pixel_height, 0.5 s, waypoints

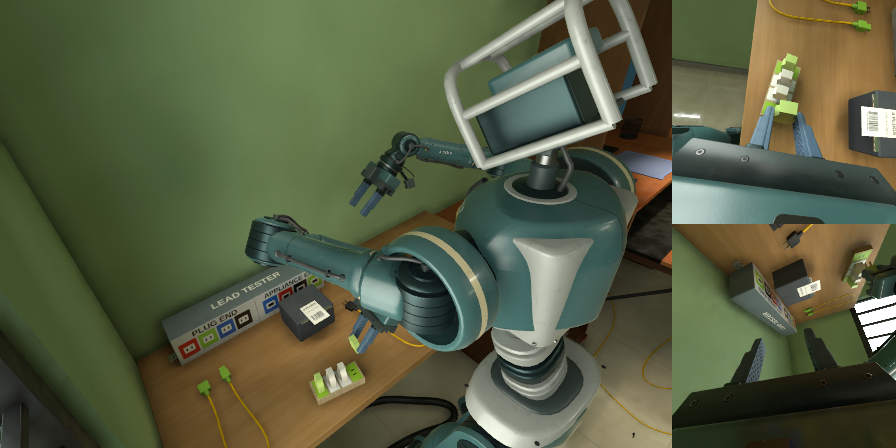R 20 514 878, -65 71 -29, 42 0 -91, 54. L -9 709 578, -51 81 -27, -50 -2 87, 27. Base. Camera 814, -5 54 84, 100 9 0

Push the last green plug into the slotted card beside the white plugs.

R358206301 L356358067488511521473 B500500500
